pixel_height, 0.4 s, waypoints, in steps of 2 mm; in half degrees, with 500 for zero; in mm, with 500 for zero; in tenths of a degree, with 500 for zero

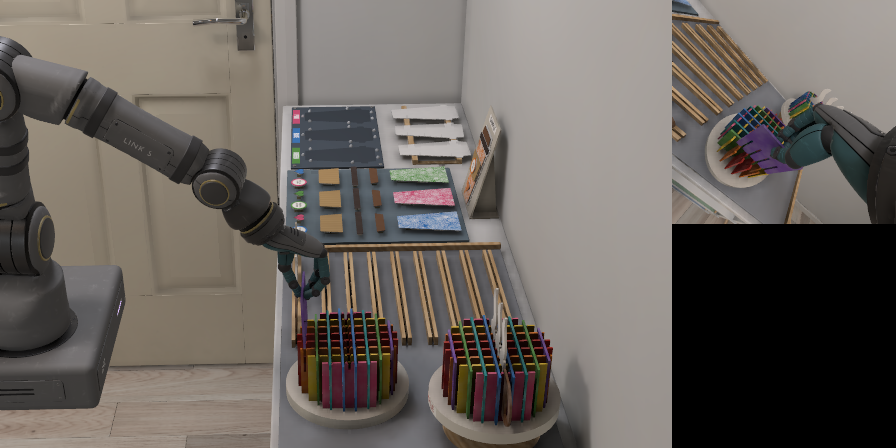R -49 823 1287, 2 100 0, 100 -2 5, 0, tips 12 32 104, 18 44 104, 4 43 103. Base. Camera 1811, 0 49 87, 100 0 0

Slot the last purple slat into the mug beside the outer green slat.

R303292491499495495500t500508497i500496498m500497498 B500500500
